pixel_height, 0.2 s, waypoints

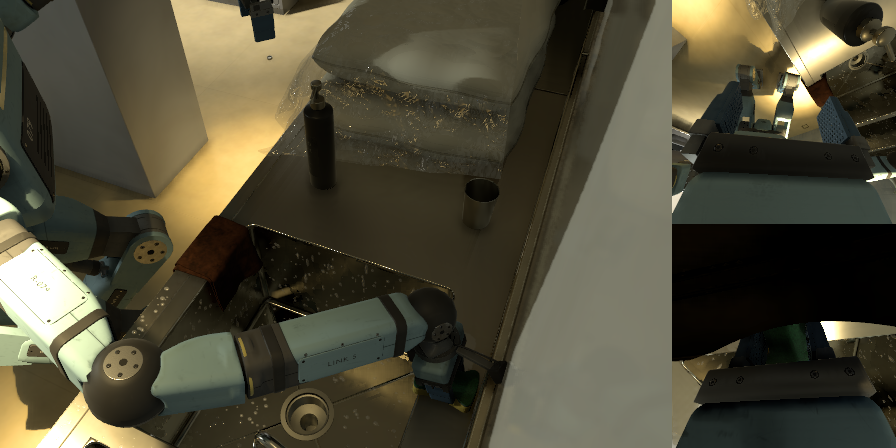R 146 840 406, 24 97 -10, -41 0 -91, 45. L -170 522 986, 0 100 0, 35 0 -94, 94. Camera 1144, -3 75 66, 100 4 0

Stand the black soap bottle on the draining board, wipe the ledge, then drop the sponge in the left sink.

R441391301500500501497 L256019622500500500500
